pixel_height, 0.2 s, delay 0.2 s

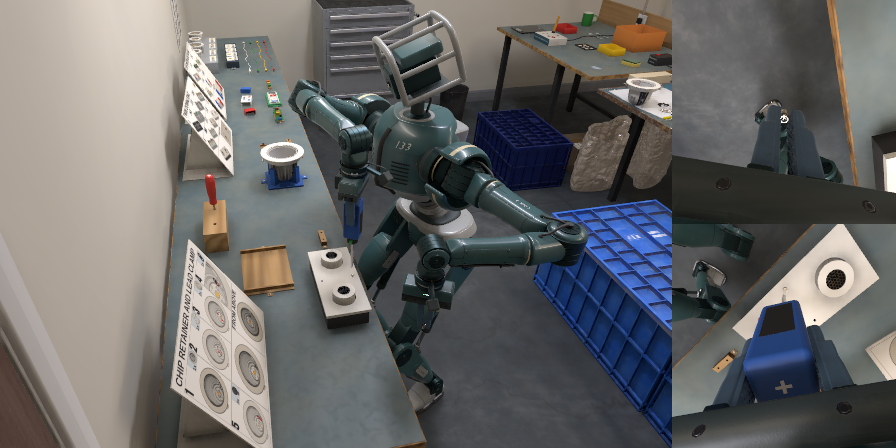R 42 717 1071, 0 100 1, -30 1 -95, 42. L 207 878 859, 1 100 0, -96 1 30, 8. Base. Camera 971, 0 57 82, 100 0 0

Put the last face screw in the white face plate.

R353217246499500500490 L423320092500500500497
